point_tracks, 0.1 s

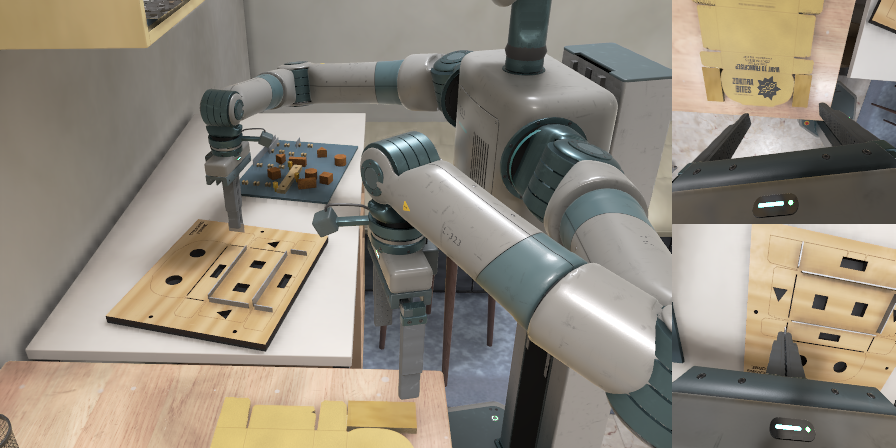R -219 -6 1389, 3 86 50, -26 49 -83, 1. L 76 163 824, 3 86 50, -16 -49 86, 128. Base. Camera 761, -3 -87 -50
0: (228.7, 170.5, 1.329)
1: (236.6, 218.0, 1.398)
2: (232.9, 222.7, 1.381)
10: (396.3, 272.5, 0.763)
11: (381.5, 313.9, 0.887)
12: (408.9, 390.2, 0.760)
base: (0.000, 0.000, 0.000)

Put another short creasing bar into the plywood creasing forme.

0: (228.7, 179.2, 1.333)
1: (236.4, 226.4, 1.401)
2: (232.7, 230.9, 1.384)
10: (396.3, 272.2, 0.763)
11: (381.5, 313.7, 0.887)
12: (409.0, 389.8, 0.760)
